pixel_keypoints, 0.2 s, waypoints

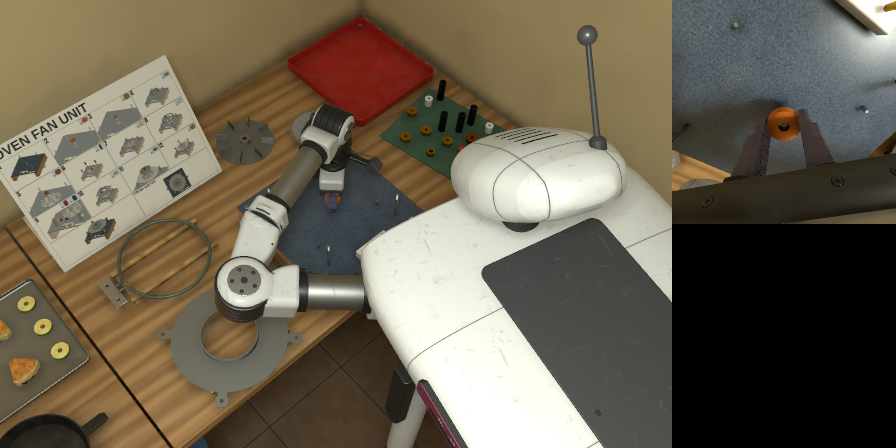R -7 -59 1482, 0 56 83, -5 83 -56, 29. Base. Camera 1311, 0 -56 -83

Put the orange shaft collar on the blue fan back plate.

R496406504497454498495465509 B500500500
